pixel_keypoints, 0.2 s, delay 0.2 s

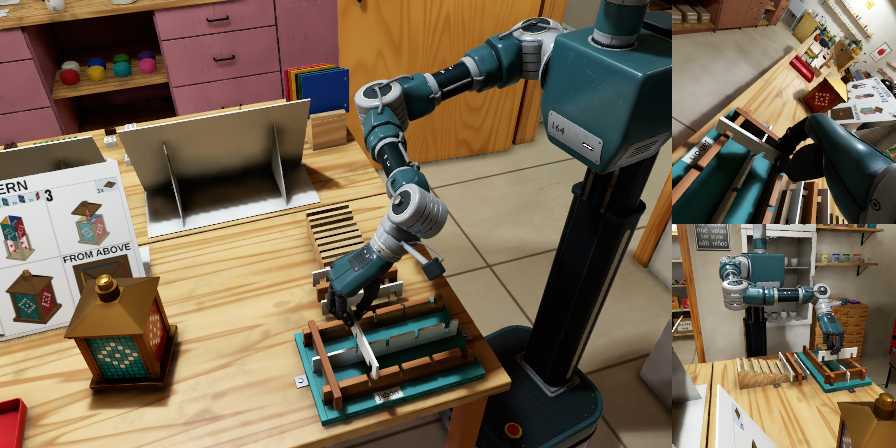R 29 159 955, -3 76 64, -94 19 -27, 0, tips 15 39 124, 24 54 125, 7 55 125, -10 42 56, -22 42 51. Base. Camera 849, -3 -76 -64

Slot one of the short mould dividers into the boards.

R519567504519638503511641505t502514495i498493498m499494497r500500500l501499501 B500500500
